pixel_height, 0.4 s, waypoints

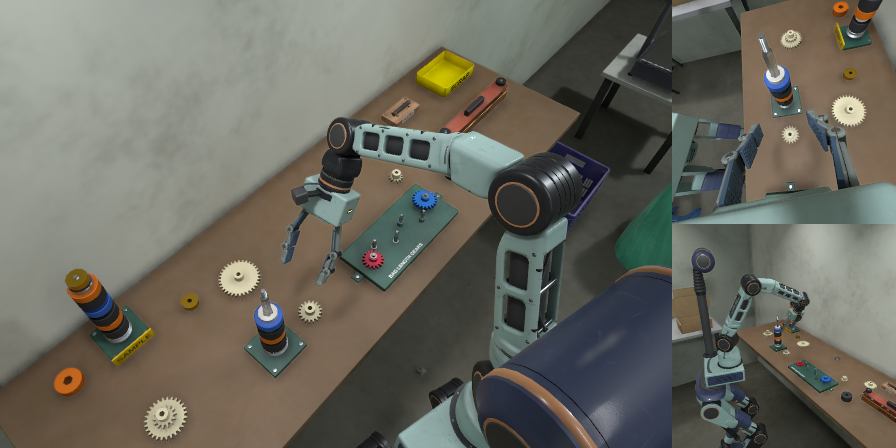R -56 869 537, -31 84 -43, -81 0 59, 77. Base. Camera 1071, 1 80 59, 100 -1 0

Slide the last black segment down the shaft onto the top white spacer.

R356229173504543496500 B500500500
